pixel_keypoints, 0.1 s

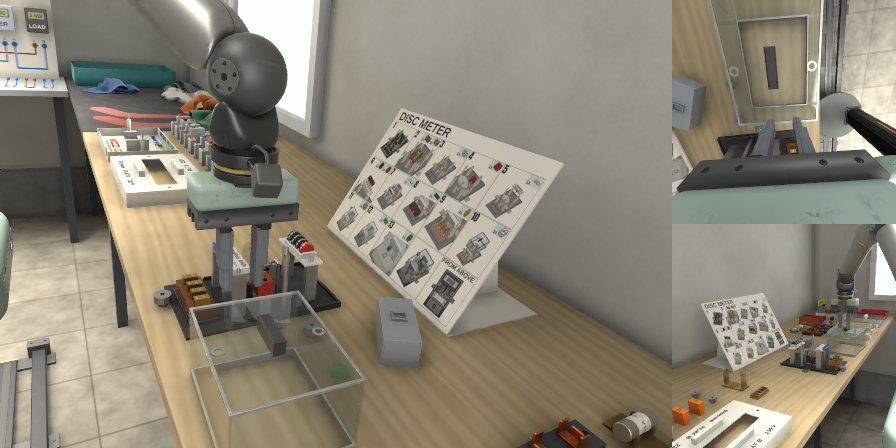R -109 60 554, -10 92 38, -88 9 -46, 25. Base. Camera 414, 10 -92 -38

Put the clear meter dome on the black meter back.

R427439429442591436402600434 B500500500
